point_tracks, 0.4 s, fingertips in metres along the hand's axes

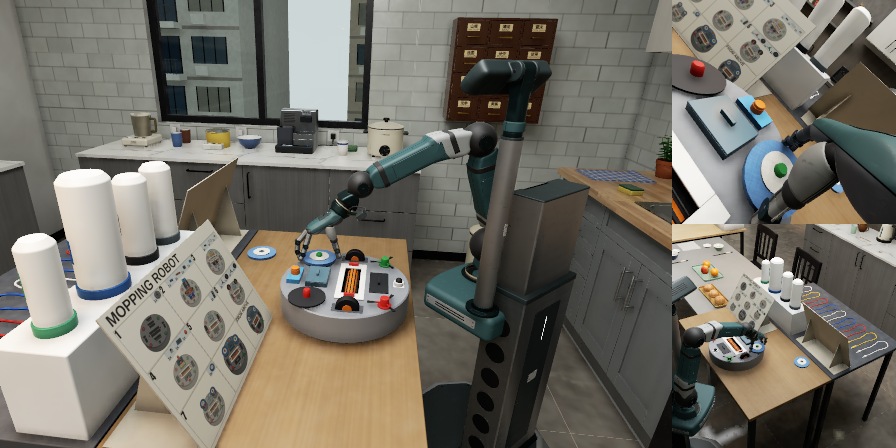R -48 91 1221, -3 94 34, -99 1 -11, 96, tips 15 -9 124, 24 101 126, 7 104 126. Base. Camera 1495, 2 -93 -37
0: (319.1, 215.1, 1.181)
1: (338.2, 253.9, 1.228)
2: (298.4, 254.5, 1.215)
3 thumb: (0.015, -0.009, 0.124)
4 index: (0.024, 0.101, 0.126)
5 middle: (0.007, 0.104, 0.126)
base: (0.000, 0.000, 0.000)

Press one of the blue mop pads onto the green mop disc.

0: (309.7, 204.2, 1.188)
1: (328.8, 243.4, 1.233)
2: (289.3, 243.3, 1.224)
3 thumb: (0.015, -0.011, 0.123)
4 index: (0.024, 0.104, 0.125)
5 middle: (0.007, 0.107, 0.125)
